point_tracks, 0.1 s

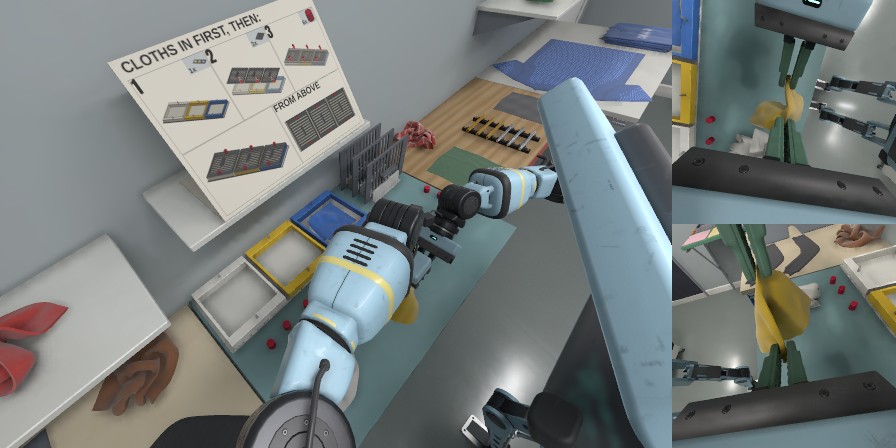R 181 127 716, -50 86 12, -72 -48 50, 9. L 133 115 628, 20 54 81, 72 48 -50, 4. Base. Camera 821, -9 -64 -76
0: (437.7, 233.0, 0.703)
1: (416.1, 279.4, 0.709)
2: (405.7, 272.4, 0.724)
10: (396.3, 250.8, 0.531)
11: (403.1, 280.8, 0.622)
12: (393.8, 274.4, 0.634)
base: (0.000, 0.000, 0.000)

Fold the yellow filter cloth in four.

0: (437.4, 233.8, 0.706)
1: (414.0, 279.4, 0.704)
2: (404.8, 273.1, 0.718)
10: (399.3, 244.3, 0.523)
11: (404.3, 276.0, 0.615)
12: (396.3, 270.5, 0.625)
